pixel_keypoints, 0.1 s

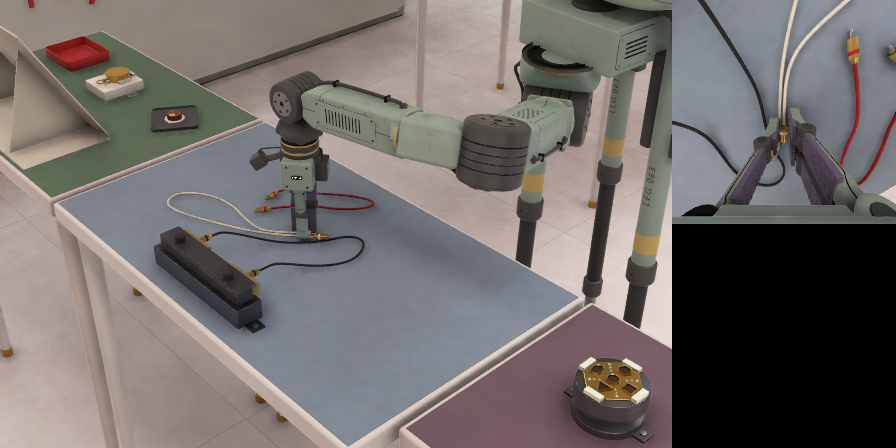R -57 3 1685, 2 84 54, 13 -54 83, 10. Base. Camera 938, -2 -84 -54

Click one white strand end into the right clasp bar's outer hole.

R464411500465506502467496497 B500500500
